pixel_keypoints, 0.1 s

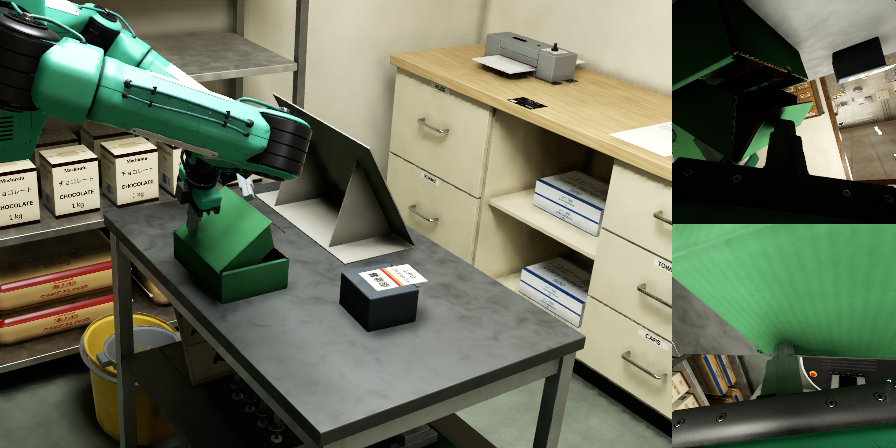R -298 -1 1918, -24 72 65, 49 67 -56, 0. L -189 -64 1983, 23 74 -63, 93 -35 -8, 0. Base. Camera 1763, 6 -91 -42

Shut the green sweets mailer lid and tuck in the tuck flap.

R365437500355494501360507499 L400409502413466503405468501 B500500500
